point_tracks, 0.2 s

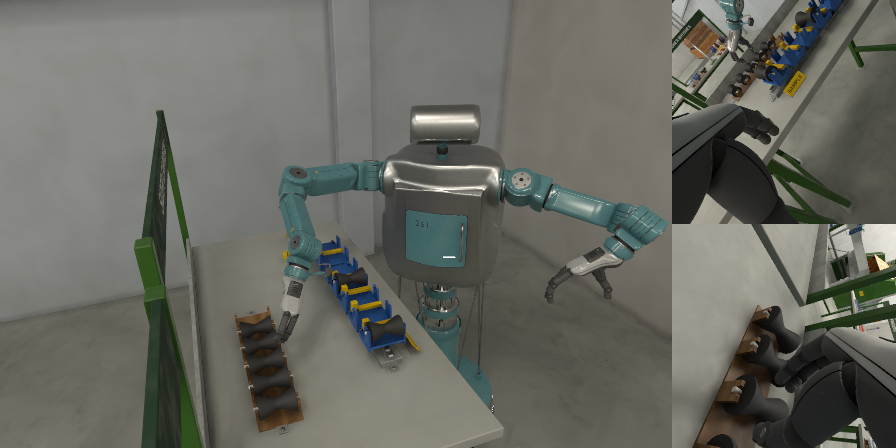R -136 273 1207, -36 85 39, 0 42 -91, 46, tips 15 16 125, 21 76 125, 4 77 125. L 581 175 1128, 5 91 42, 100 -3 -6, 96, tips 15 22 118, 21 -115 119, 5 -115 120. Base. Camera 849, -5 -91 -42
0: (297.2, 292.5, 1.160)
1: (283.2, 321.5, 1.237)
2: (280.5, 337.5, 1.177)
3: (0.015, 0.016, 0.125)
4: (0.021, 0.076, 0.125)
5: (0.004, 0.077, 0.125)
10: (585.4, 251.9, 1.078)
11: (601.8, 295.3, 1.125)
12: (552.2, 296.5, 1.131)
13: (0.015, 0.022, 0.118)
14: (0.021, -0.115, 0.119)
15: (0.005, -0.115, 0.120)
base: (0.000, 0.000, 0.000)

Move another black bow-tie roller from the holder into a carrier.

0: (287.7, 298.2, 1.156)
1: (268.6, 329.1, 1.221)
2: (270.7, 345.1, 1.162)
10: (585.4, 252.0, 1.078)
11: (601.8, 295.4, 1.125)
12: (552.2, 296.5, 1.132)
13: (0.016, 0.022, 0.118)
